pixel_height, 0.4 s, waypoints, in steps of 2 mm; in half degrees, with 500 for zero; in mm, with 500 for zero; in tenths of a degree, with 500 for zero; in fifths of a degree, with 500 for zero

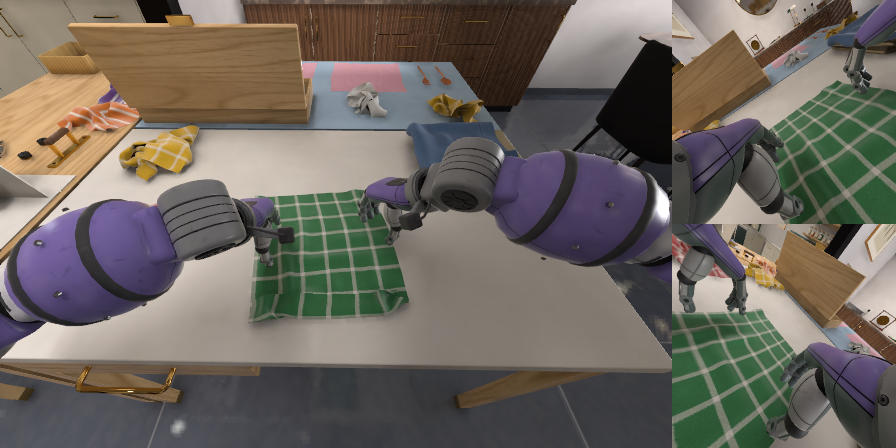R 82 397 325, -3 100 0, -56 -2 83, 54, tips 15 13 124, 21 81 125, 4 82 125, -13 81 121. L -123 399 288, 3 100 2, 5 2 -100, 69, tips 15 -9 125, 21 -104 125, 4 -83 126, -13 -83 122. Base. Head 0 50. Camera 1248, 0 77 64, 100 0 0

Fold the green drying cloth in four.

R376233424500534501502t500499500i500501500m500500500r500502500 L274246420500497500496t500498499i500504501m499500500r500501500 E501499
